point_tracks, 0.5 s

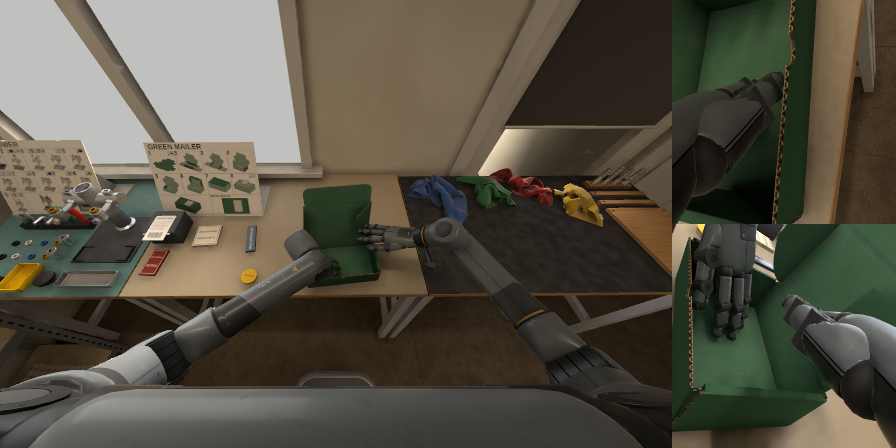R 163 92 746, -16 53 83, -88 -46 13, 28, tips 58 103 74, 33 141 99, 6 154 101, -22 144 97. L -68 193 753, -30 78 55, -65 26 -72, 30, tips 58 -103 74, 33 -143 96, 6 -156 98, -22 -144 97. Base. Head 0 52. Camera 1547, 0 -62 -79
0: (398.2, 232.7, 0.647)
1: (390.4, 254.1, 0.743)
2: (377.5, 247.2, 0.749)
3: (0.058, 0.103, 0.074)
4: (0.033, 0.141, 0.099)
5: (0.006, 0.154, 0.101)
6: (-0.022, 0.144, 0.097)
10: (324.4, 255.3, 0.688)
11: (309.3, 283.8, 0.735)
12: (319.9, 277.3, 0.771)
13: (0.058, -0.103, 0.074)
14: (0.033, -0.143, 0.096)
15: (0.006, -0.156, 0.098)
16: (-0.022, -0.144, 0.097)
base: (0.000, 0.000, 0.000)
head: (-0.001, 0.908)

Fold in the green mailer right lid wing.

0: (390.7, 232.9, 0.650)
1: (384.0, 254.2, 0.746)
2: (371.2, 246.9, 0.753)
3: (0.059, 0.103, 0.074)
4: (0.033, 0.143, 0.096)
5: (0.006, 0.153, 0.101)
6: (-0.022, 0.145, 0.097)
10: (324.9, 256.0, 0.691)
11: (309.5, 284.5, 0.736)
12: (319.8, 278.5, 0.771)
15: (0.006, -0.152, 0.103)
head: (-0.002, 0.908)
